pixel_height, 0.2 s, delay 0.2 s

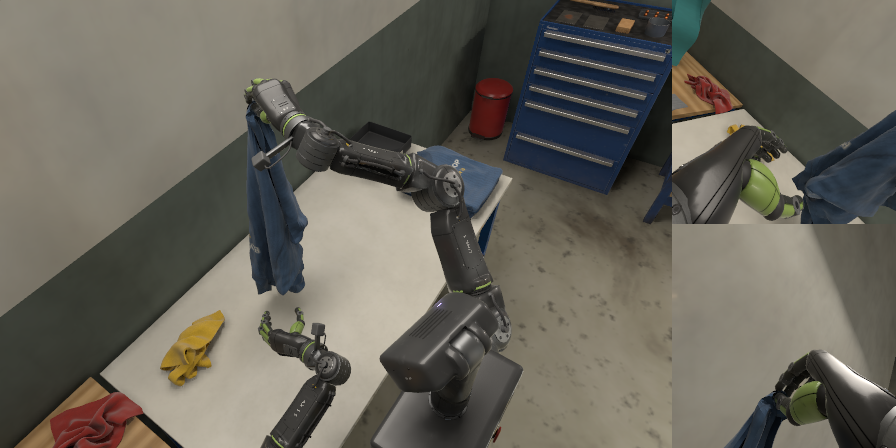R -201 524 849, -49 50 71, -29 -87 41, 1, tips 16 43 122, 22 59 125, 4 59 125, -13 54 122, -28 55 109. L -196 1020 648, -16 27 95, 99 -1 17, 63, tips 15 -8 124, 21 -86 125, 4 -86 126, -13 -86 122, -28 -89 109. Base. Camera 1294, -4 73 69, 100 6 0

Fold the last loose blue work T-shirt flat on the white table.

R254104771500500500499t501508497i499493498m500497499r500500500l500500500 L278309268505512501501t500501500i500500500m500500500r500499500l500500500
